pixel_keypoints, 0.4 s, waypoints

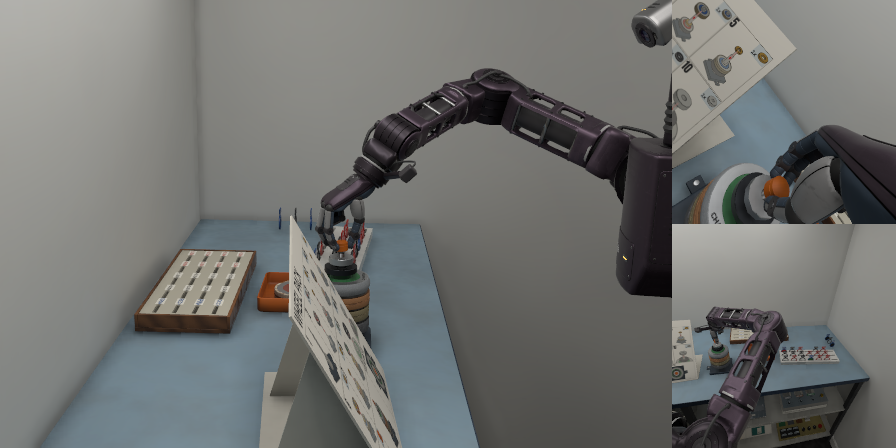R 9 32 1420, -2 96 26, -96 6 -29, 14, tips 12 24 104, 20 51 105, 5 52 105, -8 36 47, -18 35 43. Base. Camera 1492, 2 -96 -26

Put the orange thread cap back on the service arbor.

R506433503510536501499537504t503523492i498490496m500488494r500499500l501499501 B500500500
